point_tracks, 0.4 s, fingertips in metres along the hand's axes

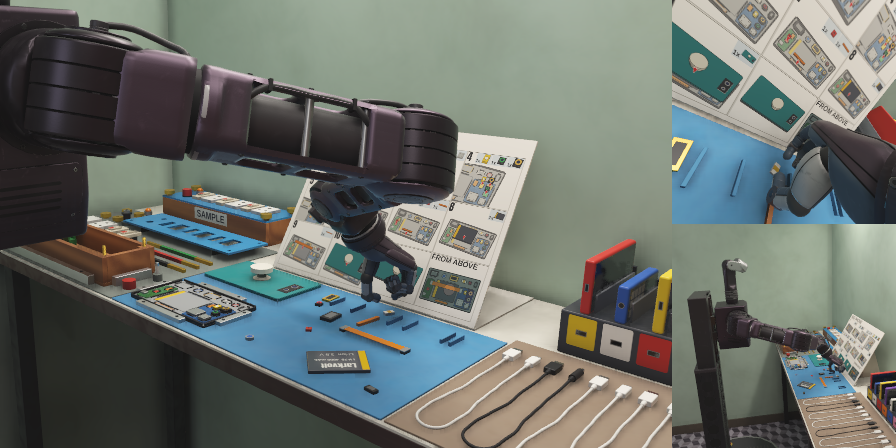R 76 119 1056, -4 97 23, 88 -7 46, 10, tips 15 24 90, 15 56 91, 5 37 62, -8 34 55, -18 33 50. Base. Camera 387, 3 -97 -24
0: (390.2, 224.5, 1.028)
1: (376.6, 302.9, 1.049)
2: (393.6, 300.5, 1.063)
3 thumb: (0.015, 0.024, 0.090)
4 index: (0.015, 0.056, 0.091)
5 middle: (0.005, 0.037, 0.062)
6 ring: (-0.008, 0.034, 0.055)
7 little: (-0.018, 0.033, 0.050)
base: (0.000, 0.000, 0.000)

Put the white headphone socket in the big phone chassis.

0: (393.4, 228.0, 1.029)
1: (380.8, 306.1, 1.052)
2: (398.4, 303.7, 1.064)
3 thumb: (0.015, 0.023, 0.090)
7 little: (-0.018, 0.033, 0.049)
base: (0.000, 0.000, 0.001)
